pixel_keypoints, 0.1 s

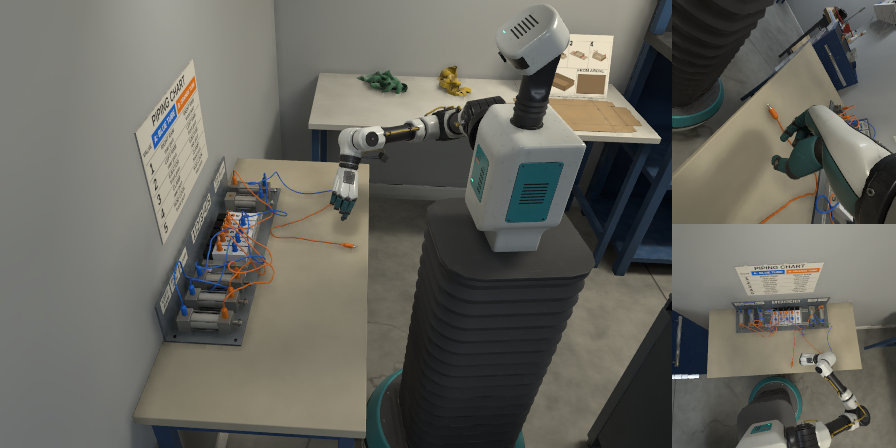R 22 -34 1573, -25 76 60, 4 63 -78, 14, tips 15 27 124, 15 67 125, 6 44 74, -10 40 66, -22 39 59. Base. Camera 1864, 2 -79 -61

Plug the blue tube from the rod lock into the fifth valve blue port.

R521451474510493475509500479t500500500i500500500m500500500r500500500l500500500 B500500500
